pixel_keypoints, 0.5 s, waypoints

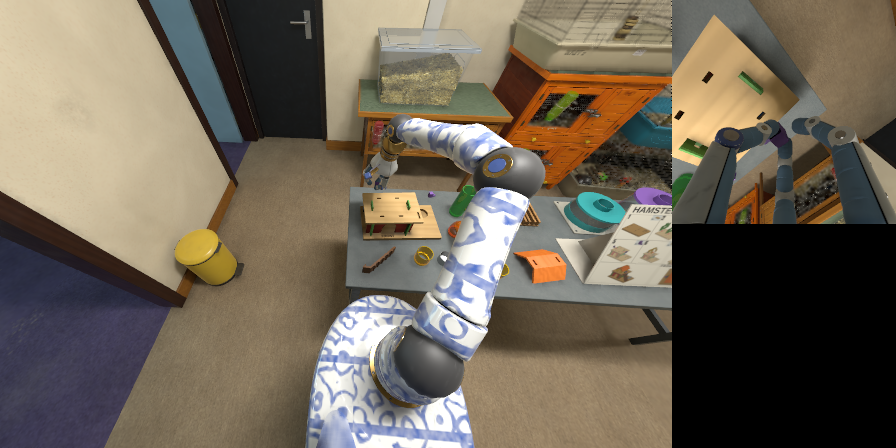R 149 -153 846, -13 45 88, -26 -88 41, 17, tips 0 -15 147, 17 9 146, -12 9 148. Base. Camera 783, 0 -58 -82

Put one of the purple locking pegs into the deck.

R535435495527469496524462489t500511495i500500500m510487493 B500500500
